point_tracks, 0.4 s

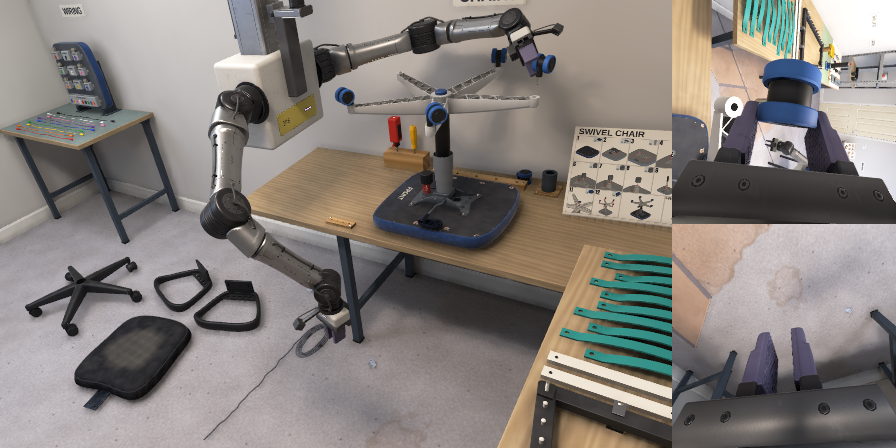R 0 312 1436, 13 84 52, -62 -34 71, 18. L 563 -455 1449, 13 85 -51, -53 -38 -76, 49. Base. Camera 1640, -14 -84 -52
0: (329.4, 301.1, 1.373)
1: (339.3, 336.8, 1.423)
2: (331.1, 330.1, 1.449)
10: (519.2, 35.4, 1.510)
11: (529.5, 55.7, 1.423)
12: (535.1, 70.6, 1.475)
base: (0.000, 0.000, 0.000)

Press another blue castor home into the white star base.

0: (329.6, 301.0, 1.373)
1: (339.6, 336.7, 1.422)
2: (331.3, 330.1, 1.449)
10: (514.7, 45.9, 1.534)
11: (525.2, 67.1, 1.450)
12: (530.4, 79.3, 1.494)
